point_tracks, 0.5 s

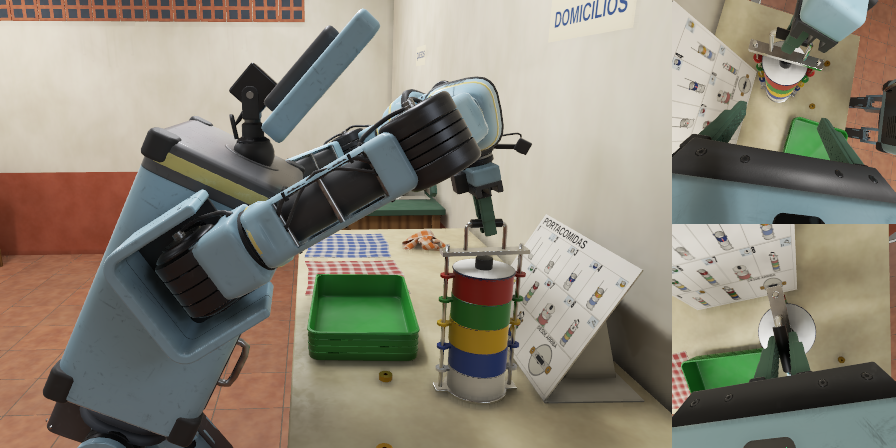R 276 6 967, 25 93 26, 6 25 -97, 15. L 255 -71 1092, 4 95 -30, -100 2 -7, 100. Base. Camera 580, 0 -97 -25
0: (474.4, 162.8, 0.937)
1: (483.5, 223.7, 0.984)
2: (489.9, 228.6, 0.951)
10: (452.9, 135.8, 1.128)
11: (430.3, 188.9, 1.088)
12: (487.3, 188.2, 1.096)
base: (0.000, 0.000, 0.000)

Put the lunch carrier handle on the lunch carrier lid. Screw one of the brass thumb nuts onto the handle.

0: (475.0, 164.2, 0.936)
1: (484.4, 226.4, 0.977)
2: (488.1, 229.2, 0.957)
10: (453.1, 135.9, 1.128)
11: (430.5, 189.1, 1.088)
12: (487.6, 188.4, 1.097)
